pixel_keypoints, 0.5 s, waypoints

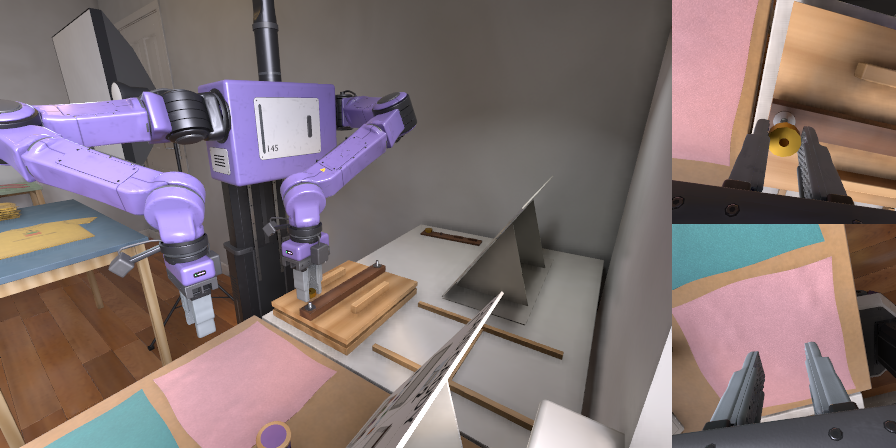R -232 166 555, 4 95 32, -67 -22 71, 40. L -58 144 700, 3 95 32, 61 -27 75, 29. Base. Camera 1239, -3 -95 -32

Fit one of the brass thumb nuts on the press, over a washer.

R353546501372654500359632500 L469530507476603492470609522 B500500501
